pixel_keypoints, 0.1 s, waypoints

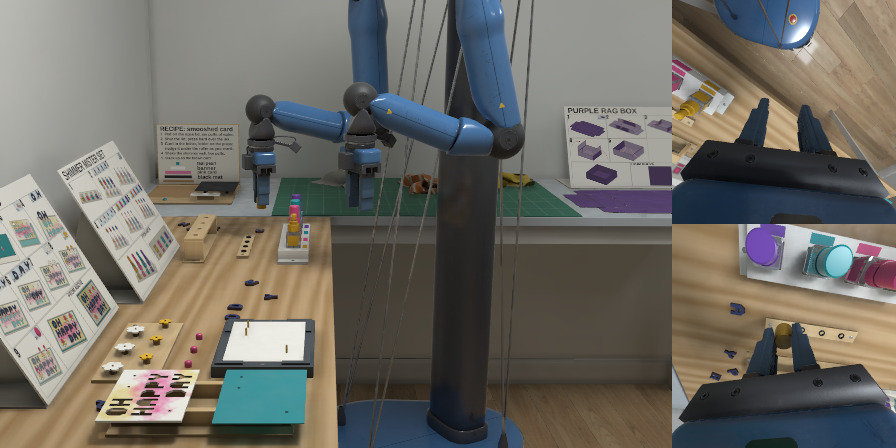R -187 -63 2077, -1 97 24, 35 23 -91, 23. L 51 -45 1795, -1 97 23, 51 20 -83, 40. Base. Camera 536, 1 -97 -23

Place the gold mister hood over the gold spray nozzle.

R433386477432456475435460479 L523386500530472500515464500 B500500500
